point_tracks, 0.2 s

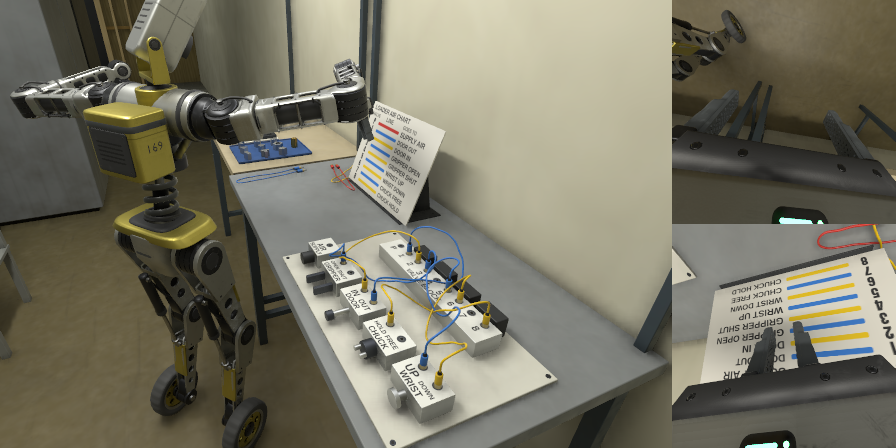R 102 -282 1293, 35 81 46, -34 -35 87, 24. L -750 -351 1498, 0 87 49, -38 -45 81, 110. Base. Camera 1491, 0 -87 -49
0: (354.4, 99.4, 1.238)
1: (369.7, 136.2, 1.274)
2: (364.0, 134.0, 1.313)
10: (125.0, 95.2, 1.439)
11: (133.6, 124.0, 1.550)
12: (132.7, 133.2, 1.446)
base: (0.000, 0.000, 0.000)

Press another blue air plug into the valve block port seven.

0: (348.9, 100.2, 1.249)
1: (365.8, 135.7, 1.289)
2: (358.6, 134.4, 1.325)
10: (125.0, 95.2, 1.440)
11: (133.6, 124.0, 1.551)
12: (132.7, 133.2, 1.446)
